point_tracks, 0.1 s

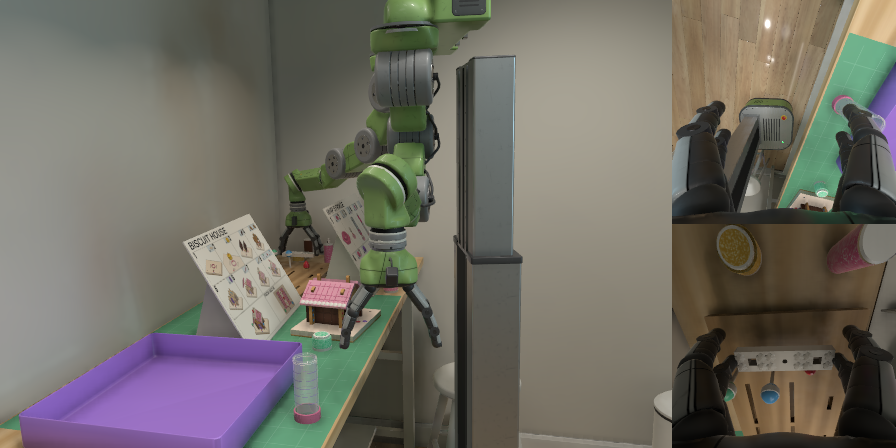R -129 97 2086, 5 98 18, 96 1 -28, 126, tips 18 -74 146, 18 74 146, -18 66 147, -18 -65 147. L 89 185 945, 3 99 16, -100 3 5, 126, tips 18 74 147, 18 -74 147, -18 -74 147, -18 74 147. Base. Camera 496, -3 -99 -16
0: (297.6, 217.3, 2.064)
1: (280.7, 249.3, 2.107)
2: (318.6, 250.2, 2.065)
3: (0.018, -0.074, 0.146)
4: (0.018, 0.074, 0.146)
5: (-0.018, 0.066, 0.147)
6: (-0.018, -0.065, 0.147)
10: (387.4, 264.4, 0.925)
11: (344.5, 336.1, 0.949)
12: (433.5, 334.7, 0.941)
13: (0.018, 0.074, 0.147)
14: (0.018, -0.074, 0.147)
15: (-0.018, -0.074, 0.147)
16: (-0.018, 0.074, 0.147)
base: (0.000, 0.000, 0.000)

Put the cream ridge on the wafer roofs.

0: (296.2, 204.0, 2.042)
1: (280.6, 236.1, 2.095)
2: (317.7, 237.1, 2.044)
5: (-0.018, 0.057, 0.149)
6: (-0.018, -0.056, 0.149)
10: (387.4, 264.7, 0.925)
11: (344.5, 336.5, 0.948)
12: (433.6, 335.0, 0.941)
